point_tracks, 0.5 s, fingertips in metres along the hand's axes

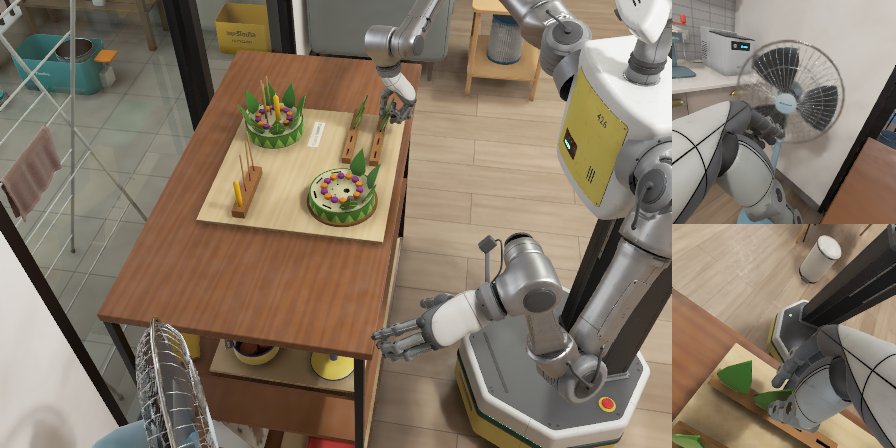R 145 -300 1753, -36 59 73, 92 37 15, 15, tips 16 35 135, 25 66 136, 7 66 135, -10 43 71. L 117 166 1113, -56 15 81, 67 -49 56, 104, tips 9 10 133, 25 -112 135, 6 -113 135, -11 -113 131. Camera 1155, -3 -69 -73
0: (407.0, 80.9, 1.666)
1: (381.9, 111.1, 1.750)
2: (393.6, 116.3, 1.756)
3 thumb: (0.016, 0.035, 0.135)
4 index: (0.025, 0.066, 0.136)
5 middle: (0.007, 0.066, 0.135)
6 ring: (-0.010, 0.043, 0.071)
10: (451.2, 316.0, 1.016)
11: (423.6, 298.7, 1.148)
12: (379.9, 339.2, 1.079)
13 thumb: (0.009, 0.010, 0.133)
14 index: (0.025, -0.112, 0.135)
15 middle: (0.006, -0.113, 0.135)
16 ring: (-0.011, -0.113, 0.131)

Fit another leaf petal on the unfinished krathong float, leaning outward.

0: (405.2, 84.4, 1.675)
1: (380.3, 114.5, 1.759)
2: (391.5, 119.5, 1.764)
3 thumb: (0.016, 0.037, 0.135)
4 index: (0.025, 0.065, 0.136)
5 middle: (0.007, 0.065, 0.135)
6 ring: (-0.010, 0.043, 0.070)
10: (451.4, 315.9, 1.016)
11: (423.8, 298.6, 1.148)
12: (380.0, 339.0, 1.079)
